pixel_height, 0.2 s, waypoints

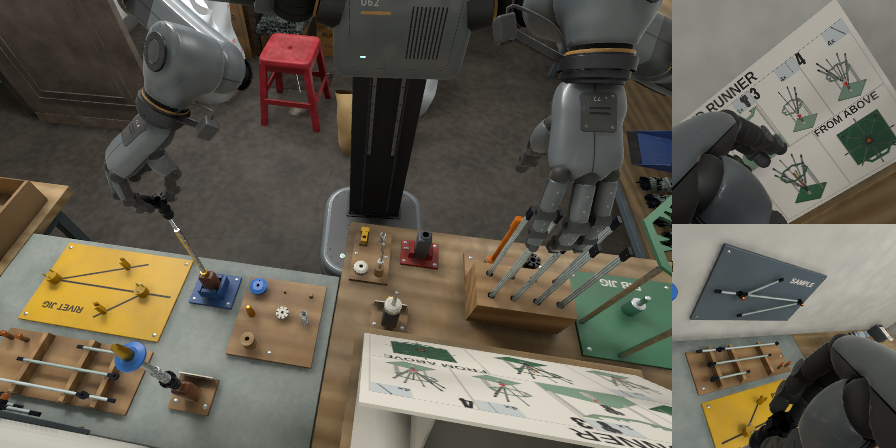R -282 441 363, -2 100 -1, -89 -2 -46, 18, tips 17 30 123, 25 64 124, 6 64 124, -13 42 56. L 234 349 280, 0 100 0, 8 0 100, 96, tips 17 13 122, 29 -106 123, 6 -107 125, -18 -107 121. Base. Camera 778, -1 82 58, 100 1 0

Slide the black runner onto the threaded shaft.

R158199331500500501485t501512497i499494498m500495498r500500500 L533199429 B500500500
